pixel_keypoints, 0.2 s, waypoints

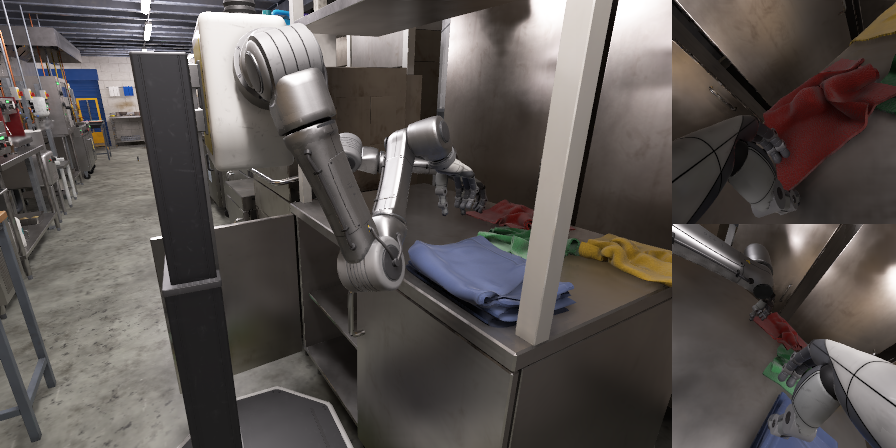R 307 -46 995, 10 92 37, 80 -30 53, 48, tips 13 19 134, 25 83 136, 6 83 136, -11 84 131. L 488 -50 1357, 6 94 34, -95 16 -28, 47, tips 13 -19 134, 24 -83 136, 7 -83 135, -11 -84 131. Base. Camera 1280, -2 -95 -32

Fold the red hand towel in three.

R615406500605479498623466502t500500500i500500500m500500500r500500500 L636430501624482499642477502t500500500i501499500m501499501r500500500 B500500500
